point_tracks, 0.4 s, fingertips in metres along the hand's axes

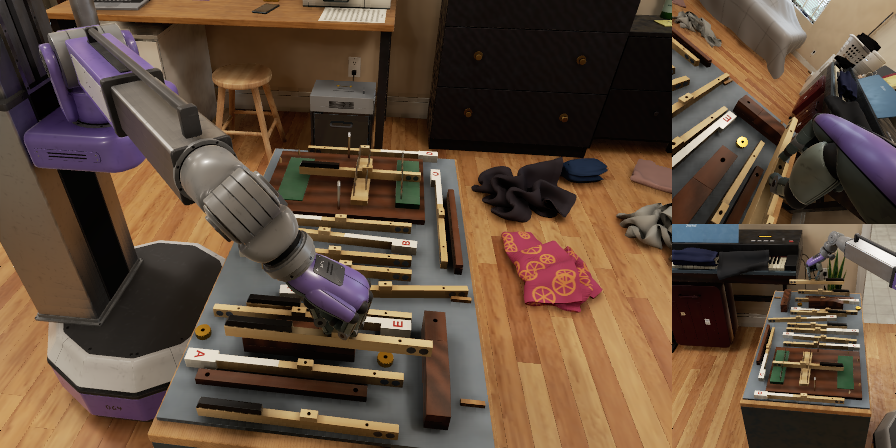R 6 140 665, -2 79 61, 99 8 -8, 2, tips 15 32 122, 15 65 123, 7 32 70, -8 28 65, -17 31 57. Base. Camera 663, 0 -79 -61
0: (341.7, 260.1, 0.592)
1: (331.5, 325.5, 0.666)
2: (347.6, 327.1, 0.664)
3 thumb: (0.015, 0.032, 0.122)
4 index: (0.015, 0.065, 0.123)
5 middle: (0.007, 0.032, 0.070)
6 ring: (-0.008, 0.028, 0.065)
7 little: (-0.017, 0.031, 0.057)
base: (0.000, 0.000, 0.000)

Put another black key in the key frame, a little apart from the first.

0: (381.1, 210.3, 0.670)
1: (366.4, 273.2, 0.744)
2: (379.6, 274.7, 0.743)
3 thumb: (0.018, 0.052, 0.113)
4 index: (0.018, 0.044, 0.117)
6 ring: (-0.008, 0.028, 0.063)
7 little: (-0.016, 0.030, 0.058)
base: (0.000, 0.000, -0.001)
